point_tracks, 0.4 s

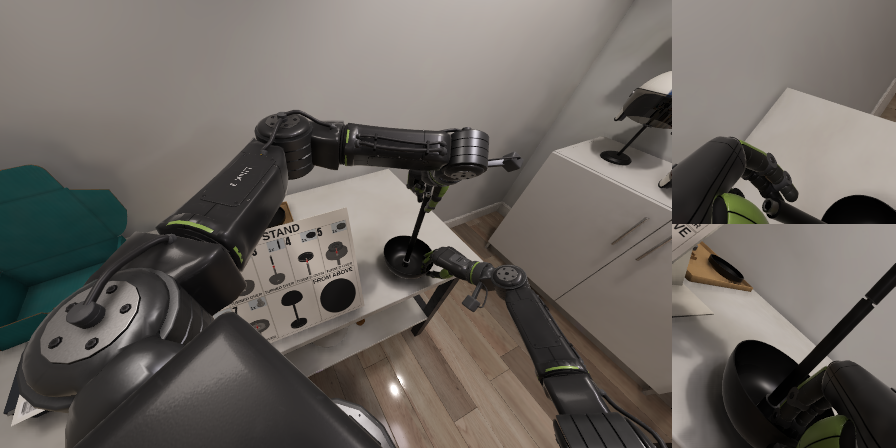R 275 141 727, -22 43 87, -57 -79 24, 0, tips 15 38 124, 23 51 124, 6 52 126, -10 43 56, -22 41 51. L 227 -54 605, 1 69 72, 1 72 -69, 22, tips 15 -28 124, 23 -65 125, 6 -65 125, -10 -39 65, -21 -39 58. Base. Head 37 46. Camera 676, 0 -69 -73
0: (451.8, 257.5, 0.622)
1: (428.2, 272.3, 0.725)
2: (423.8, 266.8, 0.730)
3: (0.015, 0.038, 0.124)
4: (0.023, 0.051, 0.124)
5: (0.006, 0.052, 0.126)
6: (-0.010, 0.043, 0.056)
7: (-0.022, 0.041, 0.051)
10: (439.4, 159.6, 0.518)
11: (427.3, 207.2, 0.591)
12: (422.9, 196.2, 0.620)
13: (0.015, -0.028, 0.124)
14: (0.023, -0.065, 0.125)
15: (0.006, -0.065, 0.125)
16: (-0.010, -0.039, 0.065)
17: (-0.021, -0.039, 0.058)
base: (0.000, 0.000, 0.000)
head: (0.644, 0.810)

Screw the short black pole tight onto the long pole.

0: (451.9, 257.8, 0.623)
1: (428.3, 272.7, 0.725)
2: (423.9, 267.0, 0.730)
3: (0.016, 0.049, 0.120)
4: (0.021, 0.044, 0.121)
5: (0.006, 0.048, 0.124)
6: (-0.011, 0.042, 0.056)
7: (-0.021, 0.041, 0.051)
10: (439.6, 159.8, 0.520)
11: (431.5, 204.6, 0.599)
12: (418.0, 198.7, 0.615)
13: (0.015, -0.032, 0.125)
14: (0.023, -0.062, 0.126)
15: (0.006, -0.060, 0.125)
16: (-0.010, -0.040, 0.066)
17: (-0.021, -0.039, 0.059)
